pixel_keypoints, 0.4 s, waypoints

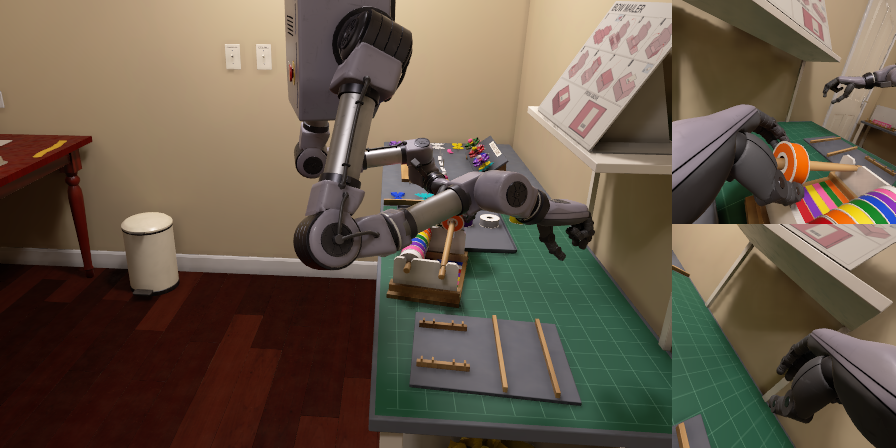R 449 45 1094, 42 81 41, 82 -53 21, 30, tips 15 24 124, 22 69 125, 5 69 126, -11 40 66, -27 38 59. L 307 -18 1481, -15 82 -55, -91 11 41, 55, tips 15 -10 124, 23 -79 125, 5 -80 126, -12 -42 56, -28 -40 51. Base. Camera 670, 0 -93 -38

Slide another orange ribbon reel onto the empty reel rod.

R714456500t500500501i500500500r500500499l500500500 L618428515601484518634478515t500507500i501489500m500490500r500501505l500501504 B500500500
